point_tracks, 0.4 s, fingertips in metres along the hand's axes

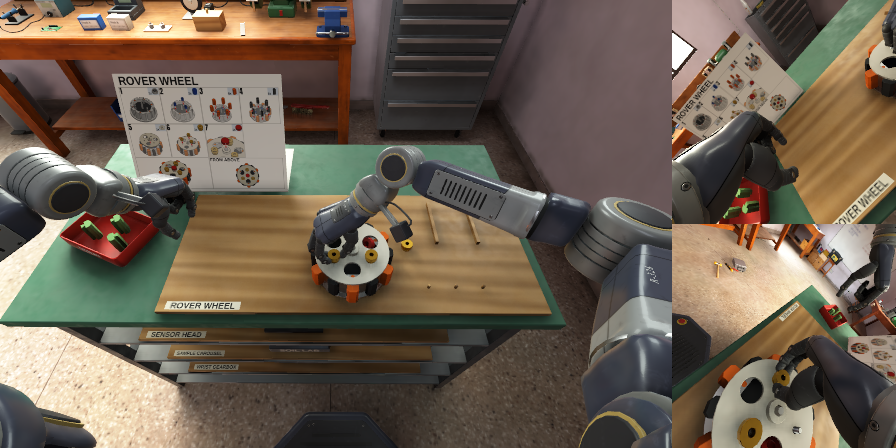R -2 64 640, 0 62 79, -98 16 -12, 17, tips 15 32 124, 24 63 125, 6 65 124, -10 42 56, -22 41 51. L -294 -4 592, 0 61 79, -26 76 -59, 23, tips 15 -20 125, 15 -73 126, 6 -44 74, -10 -40 66, -21 -39 60. Base. Head 0 52. Camera 639, 0 -61 -79
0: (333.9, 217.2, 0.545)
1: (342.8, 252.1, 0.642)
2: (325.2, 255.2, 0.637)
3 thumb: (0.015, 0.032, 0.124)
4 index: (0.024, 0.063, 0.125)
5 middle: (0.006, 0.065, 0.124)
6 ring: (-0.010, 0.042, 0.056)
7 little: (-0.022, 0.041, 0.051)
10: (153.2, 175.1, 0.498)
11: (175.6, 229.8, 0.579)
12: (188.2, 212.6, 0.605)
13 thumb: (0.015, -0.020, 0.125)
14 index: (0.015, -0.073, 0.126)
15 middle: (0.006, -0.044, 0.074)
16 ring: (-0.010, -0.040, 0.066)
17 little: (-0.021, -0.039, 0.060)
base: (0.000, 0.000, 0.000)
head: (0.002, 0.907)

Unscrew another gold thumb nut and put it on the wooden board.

0: (332.3, 216.8, 0.546)
1: (335.6, 249.4, 0.647)
2: (330.3, 257.1, 0.635)
3 thumb: (0.015, 0.052, 0.117)
4 index: (0.023, 0.057, 0.123)
5 middle: (0.006, 0.055, 0.120)
6 ring: (-0.010, 0.043, 0.056)
7 little: (-0.021, 0.041, 0.051)
10: (153.1, 175.2, 0.498)
11: (175.6, 229.8, 0.580)
12: (188.1, 212.8, 0.606)
14 index: (0.014, -0.073, 0.126)
15 middle: (0.006, -0.043, 0.074)
head: (0.003, 0.907)
